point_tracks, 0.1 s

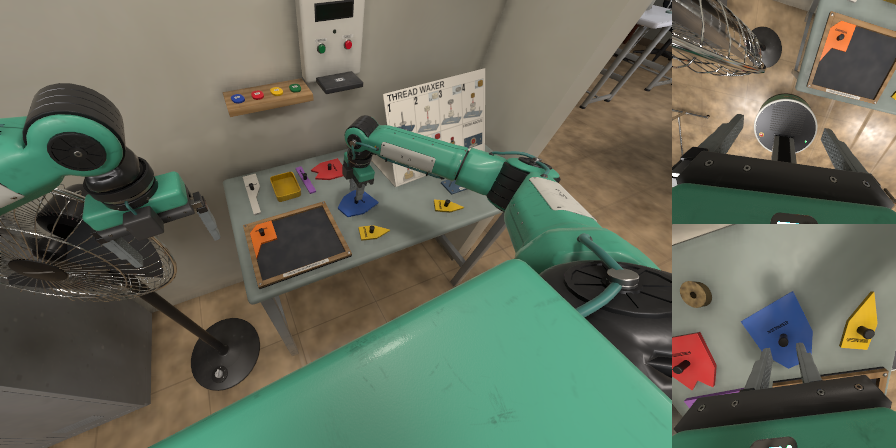R 63 -102 841, -1 61 79, 38 73 -56, 34. L -261 34 434, 0 62 79, 90 -34 27, 110. Camera 660, 0 -62 -79
0: (358.2, 160.5, 0.746)
1: (351.5, 185.1, 0.857)
2: (358.7, 196.5, 0.826)
10: (131.3, 191.5, 0.340)
11: (216.1, 229.8, 0.452)
12: (131.4, 258.8, 0.417)

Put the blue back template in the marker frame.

0: (360.3, 161.6, 0.753)
1: (353.3, 185.8, 0.864)
2: (361.3, 197.0, 0.834)
10: (130.9, 191.7, 0.340)
11: (215.8, 229.9, 0.452)
12: (131.2, 258.9, 0.417)
